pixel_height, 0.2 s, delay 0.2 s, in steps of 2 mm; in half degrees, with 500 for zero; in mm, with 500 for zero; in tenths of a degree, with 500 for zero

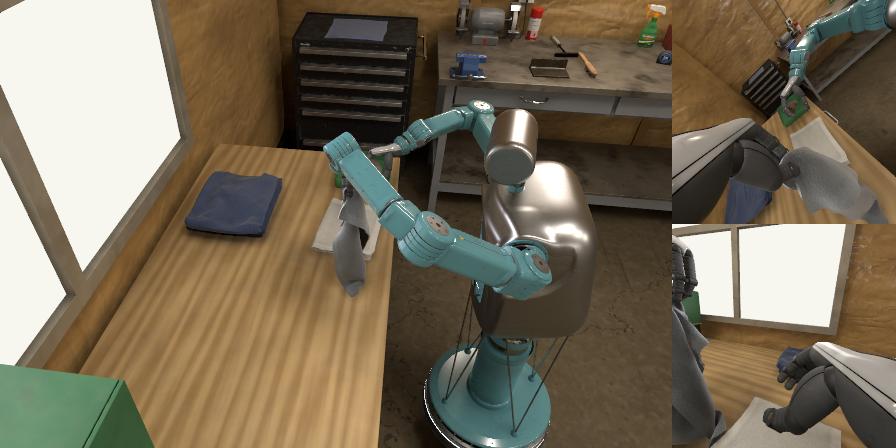R 122 946 1364, -30 73 -61, -95 -25 18, 39, tips 15 20 124, 21 74 125, 4 74 125. L 37 816 1117, -1 100 1, -4 1 -100, 0, tips 23 -44 123, 22 -58 126, 5 -48 123. Base. Camera 1979, 0 64 77, 100 -1 0

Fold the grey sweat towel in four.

R371178516500500500499t500500500i500500500m500500500 L345194580513468501500t499467481i497530485m500506496
